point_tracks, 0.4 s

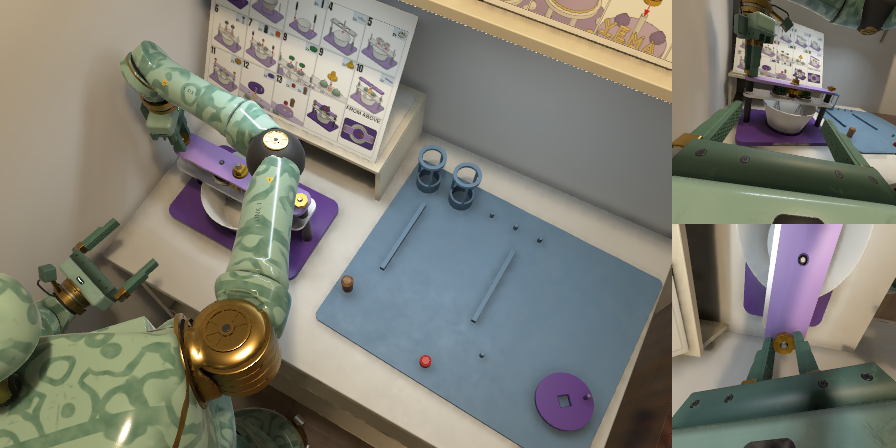R -308 -171 1237, 5 44 90, -10 89 -44, 27. L -384 40 1164, 70 -67 25, 72 62 -33, 110. Base. Camera 2025, -4 -44 -90
0: (163.0, 100.2, 1.130)
1: (183.3, 127.7, 1.247)
2: (178.4, 147.5, 1.227)
10: (79.3, 289.0, 1.134)
11: (151.8, 266.4, 1.143)
12: (109.6, 222.9, 1.185)
base: (0.000, 0.000, 0.000)

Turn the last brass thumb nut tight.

0: (162.9, 99.8, 1.129)
1: (184.2, 124.3, 1.250)
2: (177.3, 150.3, 1.223)
10: (79.3, 289.0, 1.134)
11: (151.8, 266.3, 1.143)
12: (109.7, 222.8, 1.185)
